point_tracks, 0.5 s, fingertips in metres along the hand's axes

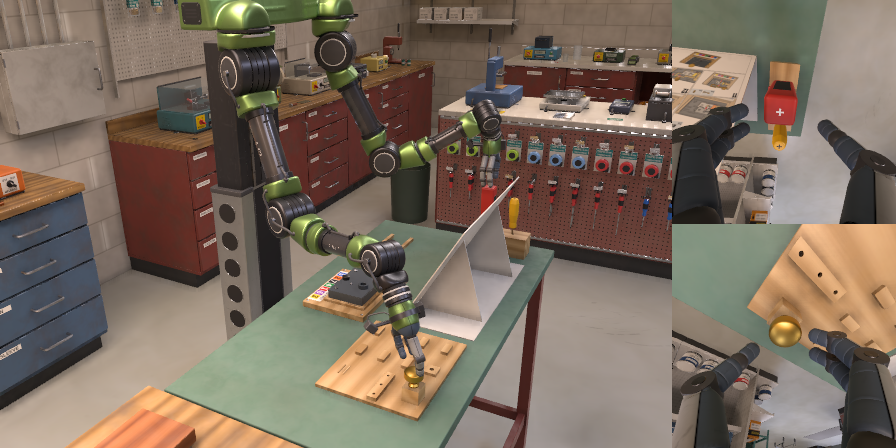R 168 296 1344, 23 88 42, -26 -36 90, 54, tips 0 -36 146, 12 35 146, -12 35 146. L 515 -151 2047, 6 93 37, 50 -35 79, 76, tips 0 47 145, 12 -46 146, -12 -46 146. Base. Camera 1760, -3 -93 -38
0: (402.1, 313.8, 1.294)
1: (418.6, 368.6, 1.311)
2: (406.0, 349.6, 1.378)
3 thumb: (0.000, -0.036, 0.146)
4 index: (0.012, 0.035, 0.146)
5 middle: (-0.012, 0.035, 0.146)
10: (491.7, 142.0, 2.003)
11: (494.8, 173.4, 2.085)
12: (486.0, 181.6, 2.009)
13 thumb: (0.000, 0.047, 0.145)
14 index: (0.012, -0.046, 0.146)
15 middle: (-0.012, -0.046, 0.146)
base: (0.000, 0.000, 0.000)

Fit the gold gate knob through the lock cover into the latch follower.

0: (402.6, 326.1, 1.308)
1: (419.2, 380.3, 1.324)
2: (406.6, 361.0, 1.391)
10: (491.7, 142.0, 2.003)
11: (494.8, 173.4, 2.085)
12: (486.0, 181.7, 2.008)
15 middle: (-0.012, -0.047, 0.146)
